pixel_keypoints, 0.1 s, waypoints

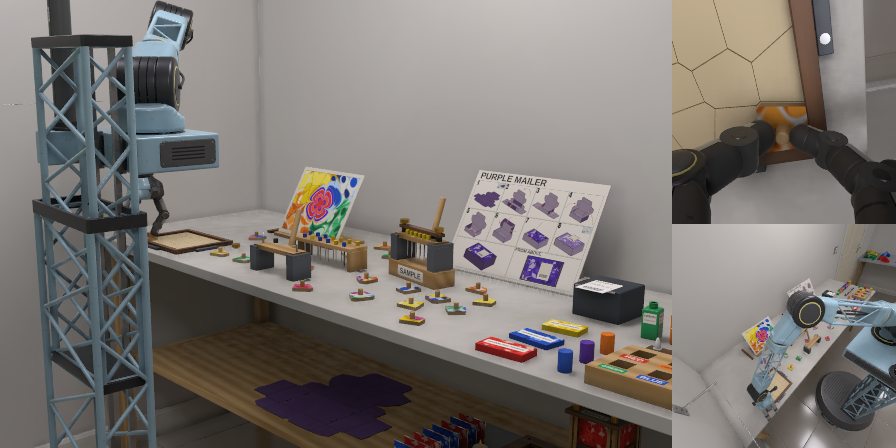R -607 20 2764, 3 98 19, -88 12 -46, 10, tips 0 -19 176, 30 95 176, 0 15 177, -30 95 176. Camera 583, 0 -98 -19

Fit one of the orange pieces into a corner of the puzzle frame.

R310450499319503500307506498t500494500i500504498m500507500r500504498
